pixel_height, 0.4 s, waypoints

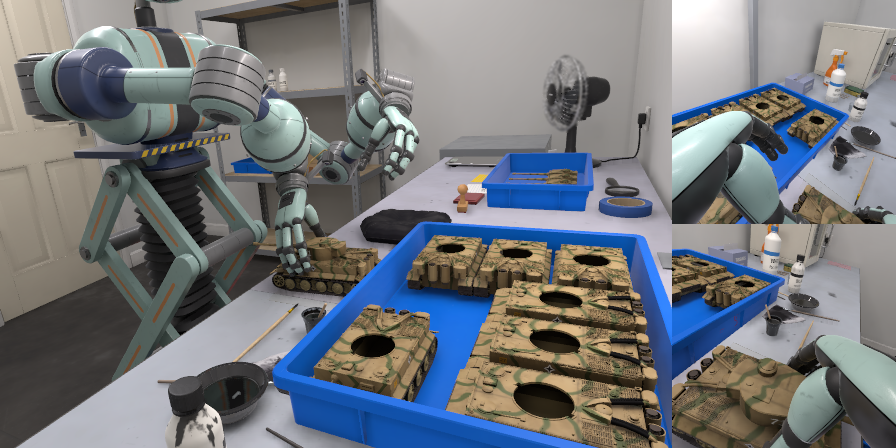R -64 312 832, 35 93 -13, -35 0 -94, 96, tips 15 -10 124, 21 103 125, 4 103 125, -12 105 121. L 63 156 855, -53 79 -31, -50 0 86, 76, tips 15 -2 124, 23 -92 126, 6 -93 126, -10 -40 66. Camera 366, -2 29 96, 100 8 0

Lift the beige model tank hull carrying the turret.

R315254054500500500481t500504500i500494500m500497500r500503500 L375167210500500500499t500500500i500500499m500500500r499500501
